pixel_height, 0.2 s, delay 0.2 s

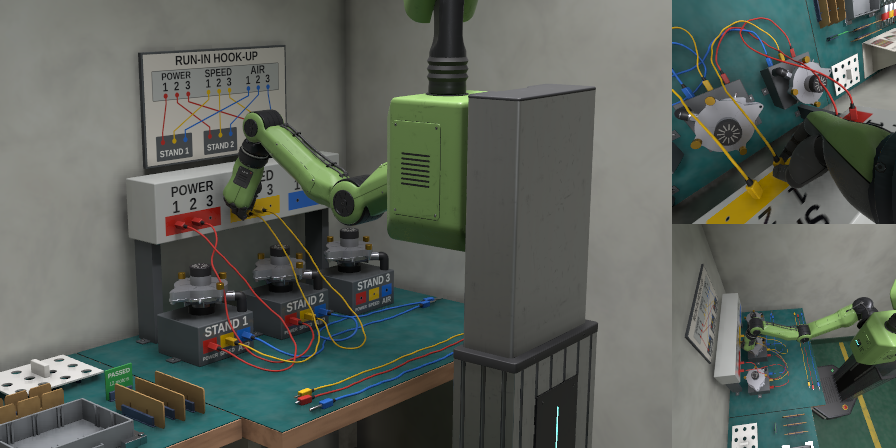R -202 466 2308, -7 62 78, -46 67 -58, 0, tips 17 37 124, 16 58 125, 6 45 62, -10 43 56. Base. Camera 733, 0 21 98, 100 1 0

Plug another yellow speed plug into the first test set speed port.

R242208269501500501500t503536481i507464479m500500500r500500500 B500500500
